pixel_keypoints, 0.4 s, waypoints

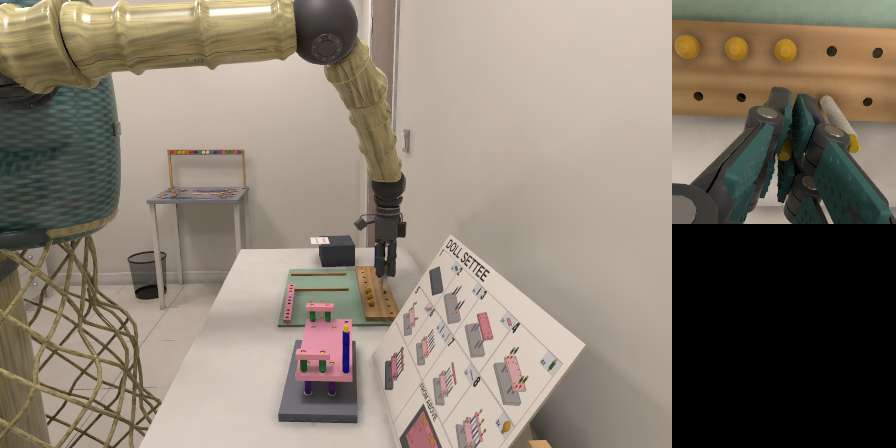R 133 120 1164, 0 97 25, 22 -24 94, 4. Base. Camera 493, 0 -97 -25

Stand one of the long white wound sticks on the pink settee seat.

R547489453545559457546555451 B500500500
